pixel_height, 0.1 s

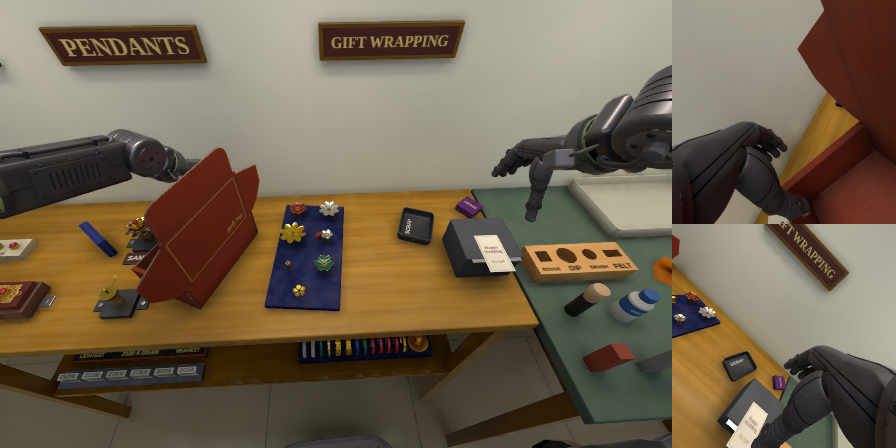R 275 306 330, 0 100 0, -9 0 100, 81, tips 13 -10 103, 18 89 104, 3 90 105, -11 90 102, -24 88 86. L -292 469 497, 0 100 0, -37 0 -93, 61, tips 12 -3 105, 18 -76 105, 3 -76 106, -11 -76 102, -23 -75 92. Base. Camera 563, 0 76 65, 100 0 0

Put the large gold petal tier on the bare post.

R513191257 L200179147500499500501t500501500i500500500m500500500r500500500l500498499 B500500500
